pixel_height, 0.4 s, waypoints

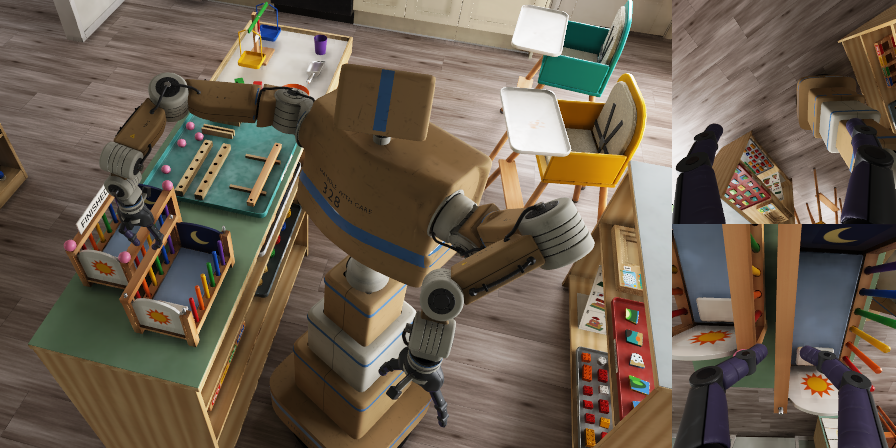R -466 1221 963, 1 100 0, 97 -1 -23, 34, tips 0 -26 146, 0 25 147. L 187 1063 478, 0 100 0, -72 0 69, 126, tips 0 75 146, 0 -74 147. Base. Camera 1439, 3 76 65, 100 -4 0

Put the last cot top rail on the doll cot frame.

R144243217500500500501t500500500i500500500 L411394376 B458522500
